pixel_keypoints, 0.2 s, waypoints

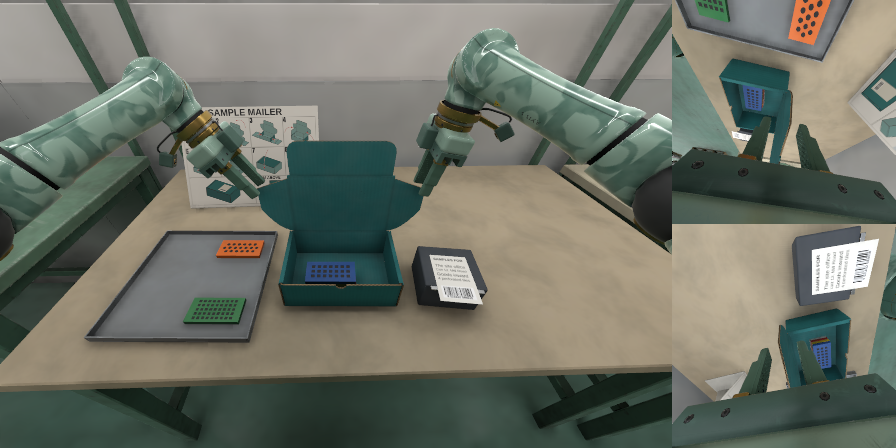R 179 -83 506, -18 73 66, -1 67 -74, 37. L -167 -79 507, 54 63 56, 1 -67 74, 37. Base. Head 0 41. Camera 1283, 0 -76 -66

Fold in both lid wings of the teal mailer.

R608369532580447500582455555 L380384525427448495425456550 E499500
